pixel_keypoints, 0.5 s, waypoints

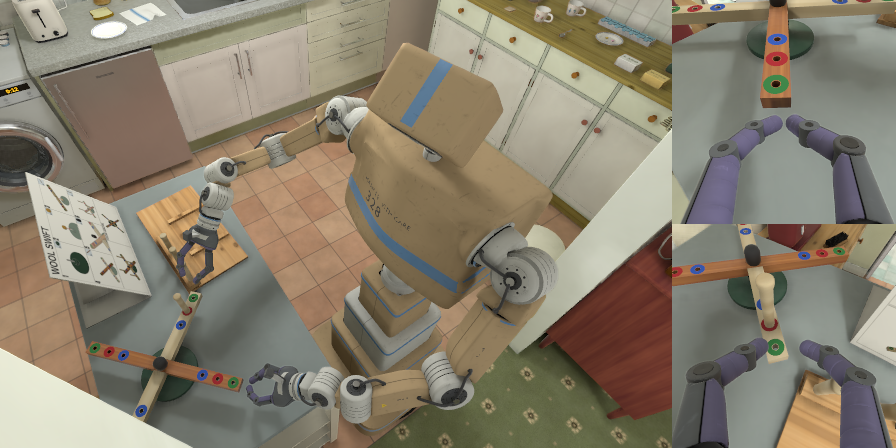R -408 143 1087, -36 92 11, -88 -38 27, 30, tips 0 -23 146, 0 23 146. L -213 410 992, -82 20 54, 21 -78 59, 2, tips 0 10 146, 0 -9 147. Base. Camera 1100, 1 -60 -80

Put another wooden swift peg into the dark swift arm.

R366468557355528553342514559t500500500i500500501 L451740500417733498415742502t500500500i500500500 B500500500
